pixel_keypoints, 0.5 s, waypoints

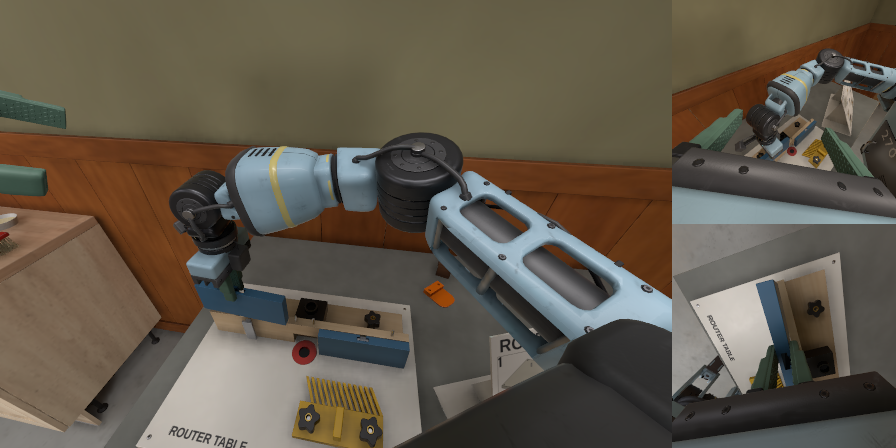R -205 132 499, -2 82 58, 21 -56 80, 17. L -262 -71 218, 74 2 67, 49 65 -57, 110. Base. Camera 593, 0 -82 -57

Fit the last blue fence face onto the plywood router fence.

R381536520393612524400595510 L060298496 B500500500
